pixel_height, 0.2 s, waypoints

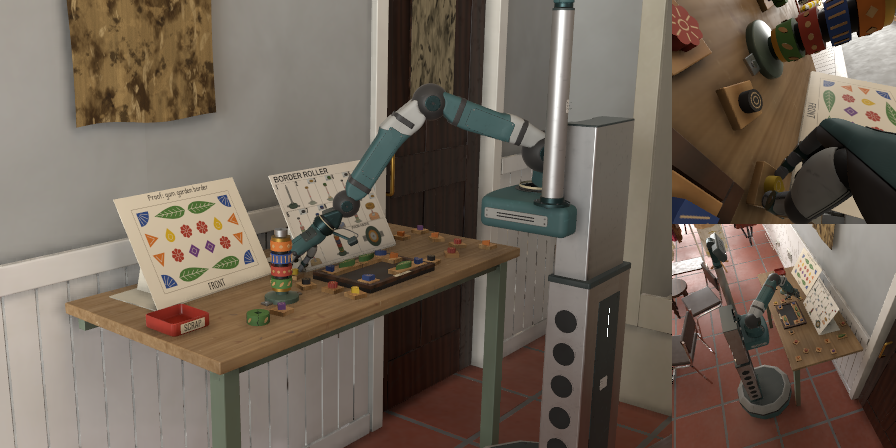R -114 647 2237, -28 87 40, -81 0 -58, 8, tips 15 29 124, 16 61 125, 6 43 73. Base. Camera 674, 0 23 97, 100 0 0

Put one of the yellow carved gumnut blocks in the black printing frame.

R294266033500500500492t501506499i501495499m500500497 B500500500
